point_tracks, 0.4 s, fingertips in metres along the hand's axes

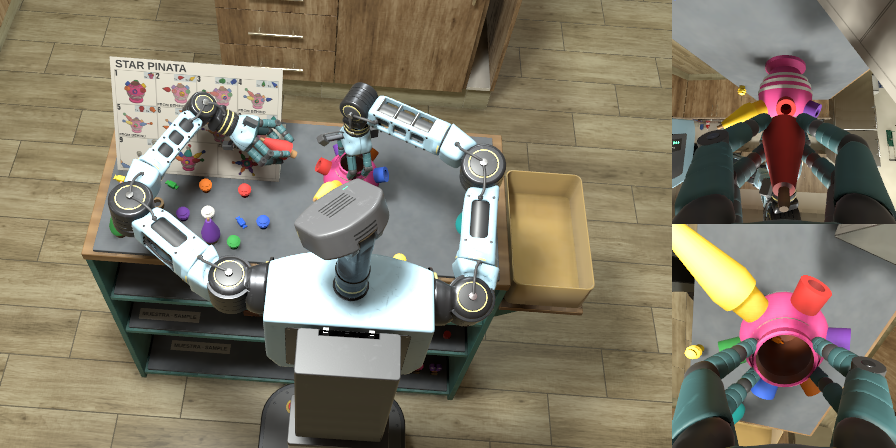R 41 -149 1897, -4 52 85, -27 -83 49, 53, tips 18 -34 130, 19 36 131, -19 36 131, -19 -34 130. L -127 -179 1891, 85 38 37, 15 -84 52, 24, tips 19 20 130, 19 -21 130, -19 -21 131, -19 21 131. Base. Camera 2566, 4 -52 -85
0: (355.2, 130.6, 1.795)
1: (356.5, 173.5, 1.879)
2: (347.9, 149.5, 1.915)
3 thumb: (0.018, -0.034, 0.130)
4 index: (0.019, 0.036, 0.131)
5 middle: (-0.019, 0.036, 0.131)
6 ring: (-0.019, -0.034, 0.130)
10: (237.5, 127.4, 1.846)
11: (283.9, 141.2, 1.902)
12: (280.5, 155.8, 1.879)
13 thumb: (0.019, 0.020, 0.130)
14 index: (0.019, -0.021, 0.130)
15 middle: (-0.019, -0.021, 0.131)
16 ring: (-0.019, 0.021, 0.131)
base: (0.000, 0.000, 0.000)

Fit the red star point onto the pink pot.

0: (354.6, 132.4, 1.799)
1: (355.2, 172.8, 1.887)
2: (348.3, 153.7, 1.916)
3 thumb: (0.018, -0.021, 0.128)
4 index: (0.021, 0.013, 0.126)
5 middle: (-0.017, 0.014, 0.127)
6 ring: (-0.017, -0.015, 0.126)
10: (244.7, 130.6, 1.856)
11: (290.4, 146.4, 1.906)
12: (288.2, 156.1, 1.891)
13 thumb: (0.019, 0.009, 0.126)
14 index: (0.019, -0.002, 0.123)
15 middle: (-0.019, -0.001, 0.123)
16 ring: (-0.019, 0.001, 0.123)
